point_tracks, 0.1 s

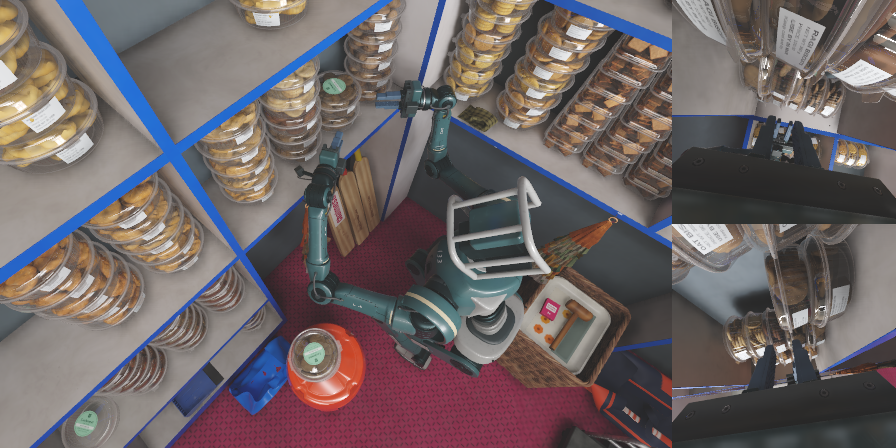R 138 -388 1040, -100 5 -2, 0 44 90, 24. L 9 -256 997, 28 -85 44, -1 -46 -89, 24. Camera 1876, 0 -46 -89
0: (416.5, 98.4, 1.043)
1: (379.5, 94.4, 1.021)
2: (377.9, 105.2, 1.060)
10: (326.3, 169.4, 0.944)
11: (338.0, 133.3, 0.977)
12: (338.0, 143.3, 1.016)

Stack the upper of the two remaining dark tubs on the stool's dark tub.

0: (411.7, 96.5, 1.055)
1: (374.9, 90.8, 1.036)
2: (373.5, 101.6, 1.076)
10: (325.8, 161.1, 0.945)
11: (337.8, 125.4, 0.978)
12: (337.8, 135.7, 1.017)
